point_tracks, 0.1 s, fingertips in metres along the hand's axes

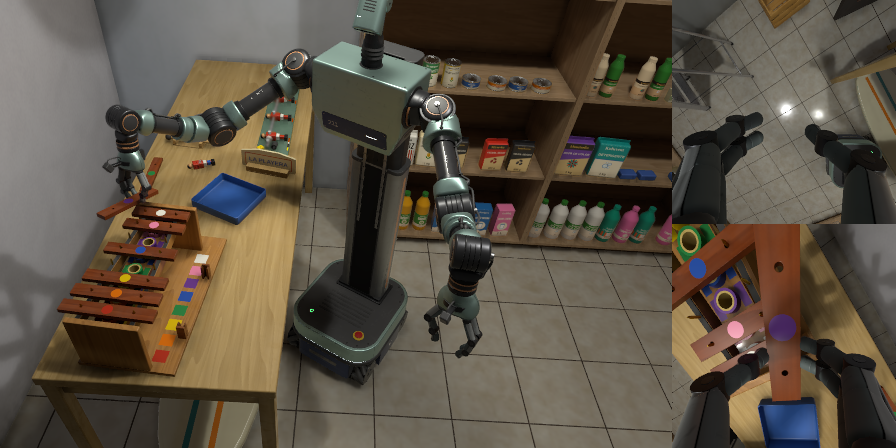R -587 -83 1546, -4 85 52, -84 -31 44, 30, tips 0 -24 145, 12 23 146, -12 23 146. L 248 260 1151, -7 86 50, -80 -35 49, 45, tips 0 32 145, 12 -31 146, -12 -31 146. Base. Camera 1260, 5 -74 -67
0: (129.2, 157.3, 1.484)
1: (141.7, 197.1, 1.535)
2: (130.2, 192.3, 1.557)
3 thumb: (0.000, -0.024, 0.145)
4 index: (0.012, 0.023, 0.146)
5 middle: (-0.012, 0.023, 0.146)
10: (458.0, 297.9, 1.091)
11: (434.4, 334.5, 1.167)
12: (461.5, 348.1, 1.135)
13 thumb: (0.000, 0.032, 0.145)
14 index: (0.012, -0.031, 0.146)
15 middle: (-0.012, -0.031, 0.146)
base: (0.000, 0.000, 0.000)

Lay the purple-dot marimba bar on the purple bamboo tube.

0: (131.0, 166.1, 1.451)
1: (140.4, 205.7, 1.507)
2: (135.5, 200.5, 1.529)
3 thumb: (0.000, -0.007, 0.139)
4 index: (0.012, 0.010, 0.142)
5 middle: (-0.012, 0.010, 0.142)
10: (458.2, 298.0, 1.091)
11: (434.5, 334.6, 1.167)
12: (461.6, 348.2, 1.135)
13 thumb: (0.000, 0.031, 0.145)
14 index: (0.012, -0.030, 0.146)
